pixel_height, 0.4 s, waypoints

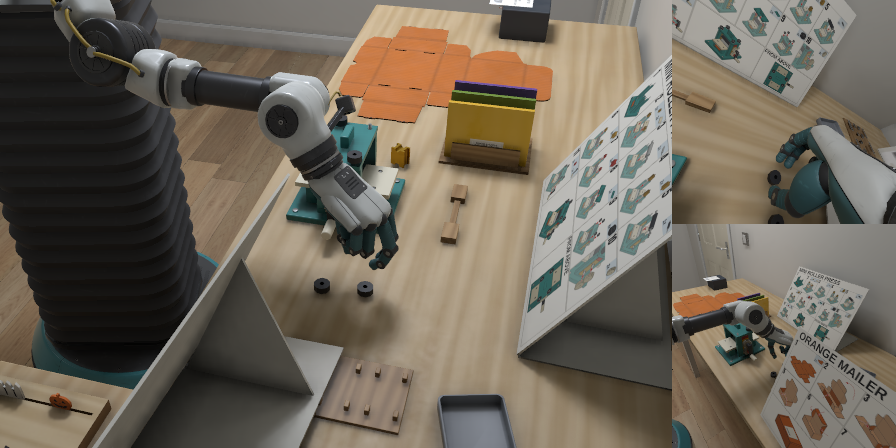R 30 657 787, 0 100 0, 83 0 -56, 31, tips 15 24 124, 24 70 125, 7 70 125, -10 40 65, -22 40 59. Base. Camera 720, -1 61 79, 100 1 0

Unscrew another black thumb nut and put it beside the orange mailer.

R353149162500548500501t500500500i500500500m500500500r500500500l500500500 B500500500
